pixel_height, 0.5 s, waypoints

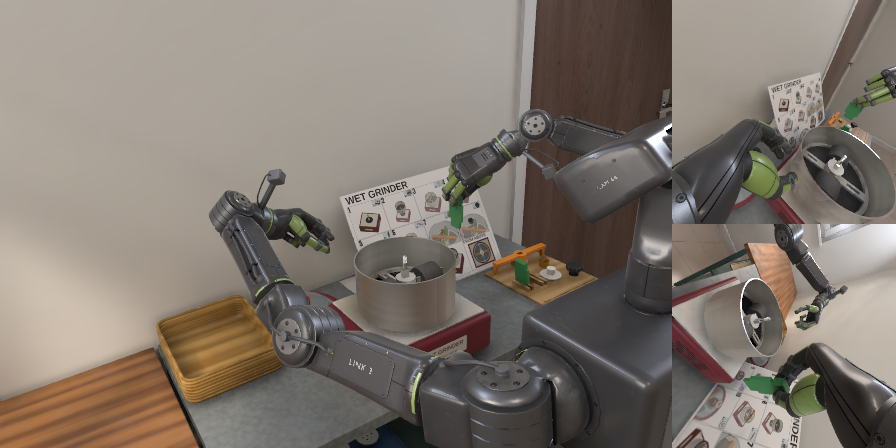R 234 454 1131, -34 81 48, -86 -7 -50, 9, tips 15 35 124, 23 59 125, 6 59 126, -10 43 56, -22 42 51. L -61 484 1013, 74 67 -4, -4 -1 -100, 26, tips 15 -26 124, 24 -67 125, 6 -68 125, -10 -40 66, -21 -39 59. Base. Camera 748, -3 40 92, 100 8 0

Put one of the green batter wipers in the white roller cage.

R409205304500502500491t501520493i499491497m500489496r500500500l501499500 L324242264500500500501i500500500m500500500r500500500l500499499 B500500500
